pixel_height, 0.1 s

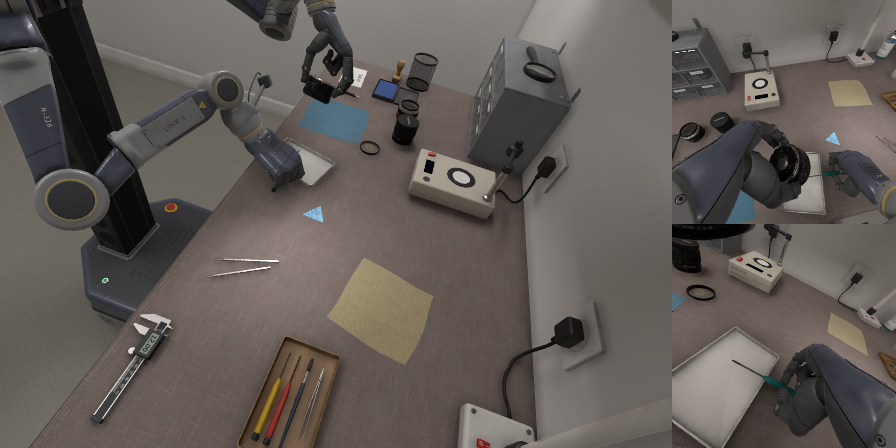R -28 573 620, 8 98 20, 90 1 -43, 0, tips 18 36 106, 20 54 108, 7 45 63, -10 43 56, -22 42 51. L 29 397 736, -30 85 -43, -95 -25 18, 55, tips 15 -14 124, 24 -83 125, 6 -84 125, -10 -43 55, -22 -42 51. Camera 596, 12 75 65, 99 -16 0

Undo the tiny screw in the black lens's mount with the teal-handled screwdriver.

R284177014502502499500t501506497i501493496m500500500r500499500l500500500 L319083199500500500485t504459487i497522496m500522495r500500500l500500500
